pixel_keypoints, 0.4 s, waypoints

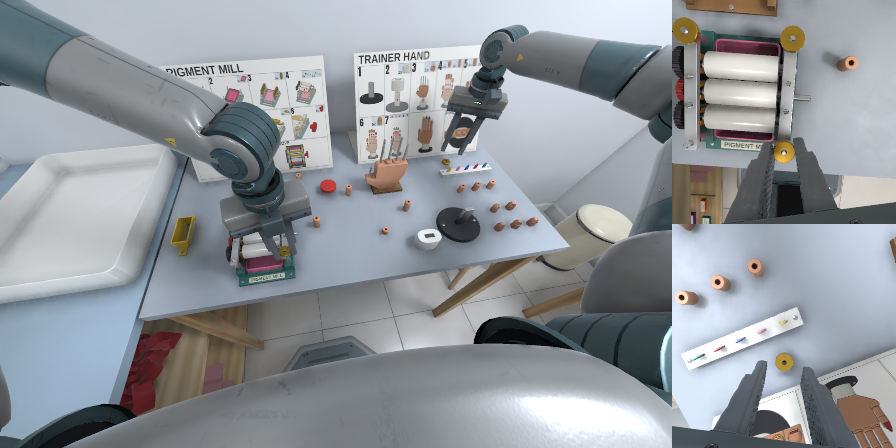R 367 -238 703, 0 57 82, -93 -29 20, 40. L -109 55 473, 0 58 82, 93 -31 22, 24. Camera 500, 0 -57 -82

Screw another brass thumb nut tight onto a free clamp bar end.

R634329500 L435486501451541483445534520
